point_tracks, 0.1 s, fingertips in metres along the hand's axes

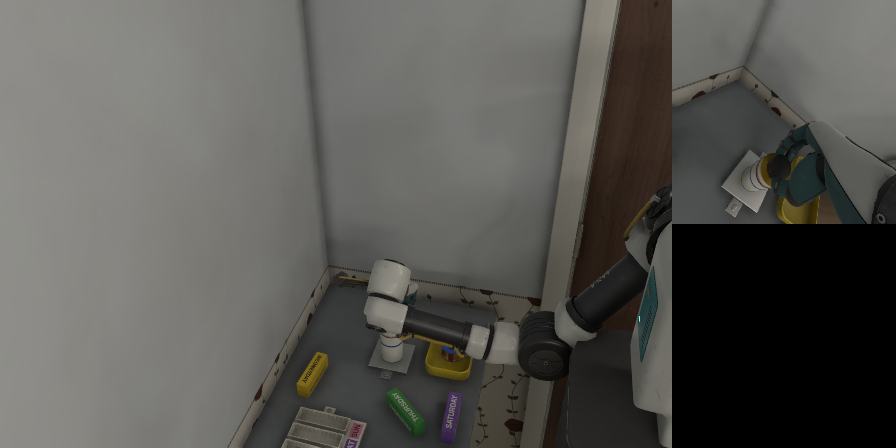R 123 206 1442, 6 82 58, 22 -57 79, 27, tips 13 24 124, 24 67 125, 5 66 125, -11 43 56, -22 42 51. Base. Camera 1932, -7 -82 -57
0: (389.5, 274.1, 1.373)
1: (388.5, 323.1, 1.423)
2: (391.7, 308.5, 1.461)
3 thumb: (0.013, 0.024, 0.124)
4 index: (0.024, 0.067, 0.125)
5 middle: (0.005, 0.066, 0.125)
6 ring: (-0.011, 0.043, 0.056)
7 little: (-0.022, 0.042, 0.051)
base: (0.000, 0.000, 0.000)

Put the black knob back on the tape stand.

0: (389.1, 273.8, 1.373)
1: (386.3, 319.7, 1.431)
2: (394.3, 311.1, 1.452)
3 thumb: (0.018, 0.054, 0.114)
4 index: (0.022, 0.050, 0.120)
5 middle: (0.005, 0.052, 0.120)
7 little: (-0.021, 0.041, 0.052)
